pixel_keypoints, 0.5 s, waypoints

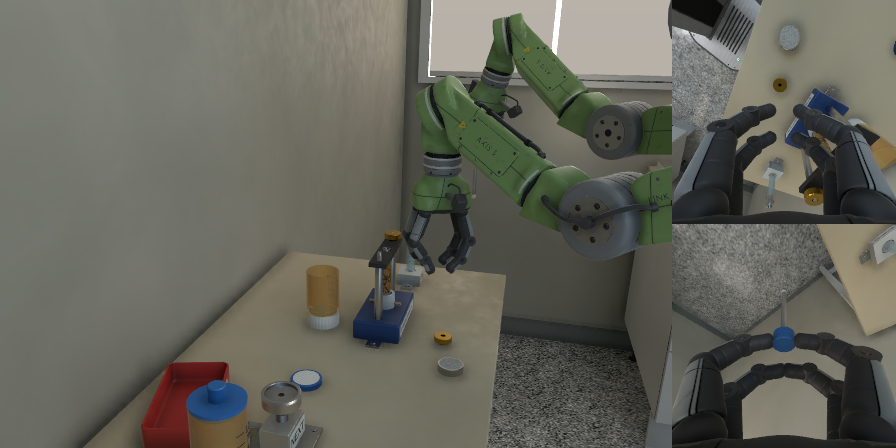R 303 -176 1400, -20 80 56, -82 18 -55, 17, tips 19 -16 131, 18 17 131, -18 5 130, -18 -6 130. L 167 61 1031, 0 95 31, -99 5 -16, 18, tips 19 17 147, 18 -17 147, -18 -16 146, -18 17 147. Base. Camera 519, 0 -95 -31

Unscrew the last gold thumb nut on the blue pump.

R651308500637380497629382503t500514492i503477485m500479485r500520485 L583403531572503543587510516i500500500m500500500r500500500 B500500500
